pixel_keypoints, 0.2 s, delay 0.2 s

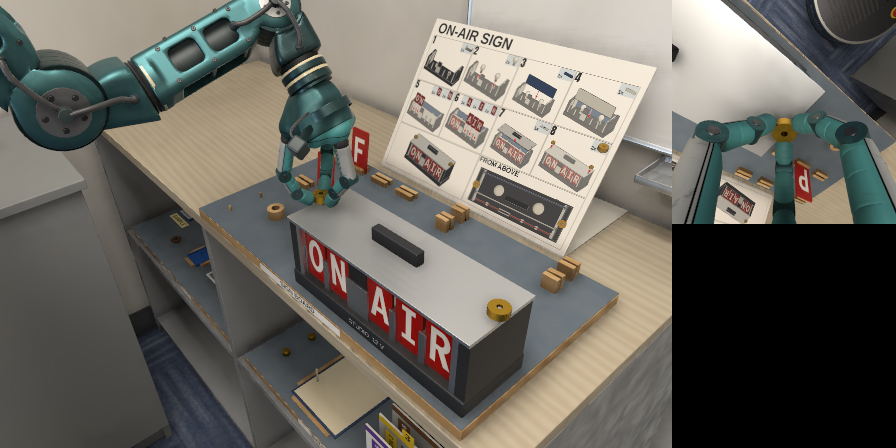R -21 -43 770, 2 80 60, -74 -38 55, 19, tips 0 -18 151, 15 9 151, -15 9 151. Base. Camera 555, -6 -82 -57

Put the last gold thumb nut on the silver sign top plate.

R477334500484459502482445499t500514493i485489491m516490491 B500500500
